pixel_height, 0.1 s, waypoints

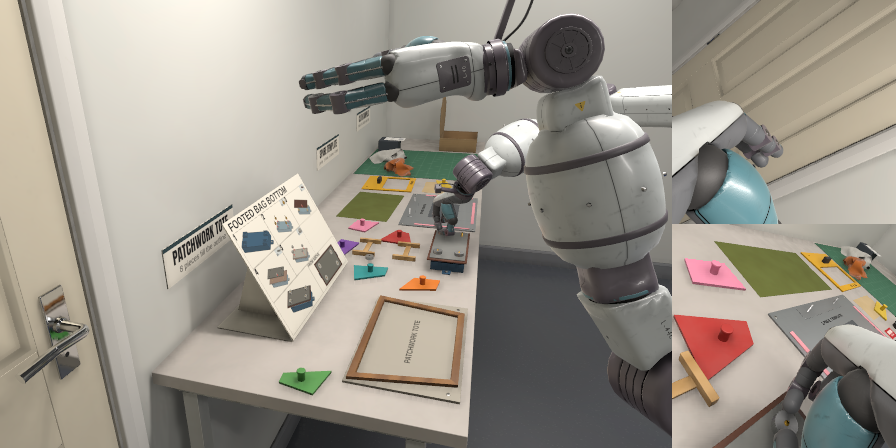R 332 588 1423, -1 100 -1, -18 0 98, 8, tips 23 37 133, 27 75 135, 9 56 78. L 19 48 671, -73 9 68, 65 -19 73, 119, tips 21 14 152, 30 -130 154, 6 -130 154. Base. Camera 636, 0 36 93, 100 1 0

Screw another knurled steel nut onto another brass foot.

R442232047501584498492t503507498i501495498m500500500 L349072588500500500500t500500500i500500500m500500500 B500501500
